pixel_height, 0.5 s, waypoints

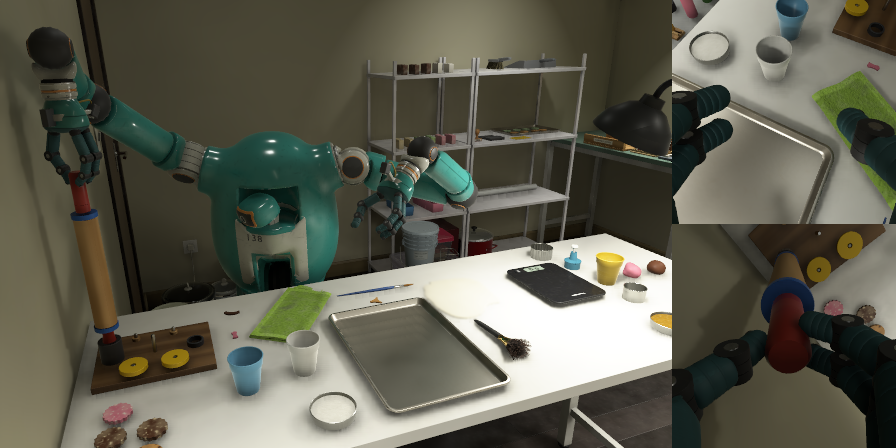R -509 224 959, -1 100 0, 96 1 -29, 18, tips 0 -17 145, 12 17 146, -12 18 146. L 67 387 1091, -58 61 -54, -68 1 73, 65, tips 0 42 145, 12 -40 146, -12 -40 146. Base. Camera 652, -1 33 94, 100 3 0

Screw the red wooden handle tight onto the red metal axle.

R076176426500627500485t500516494i500487496m500488496 L369225265500500500501t500500500i500500500m500500500 B500500500
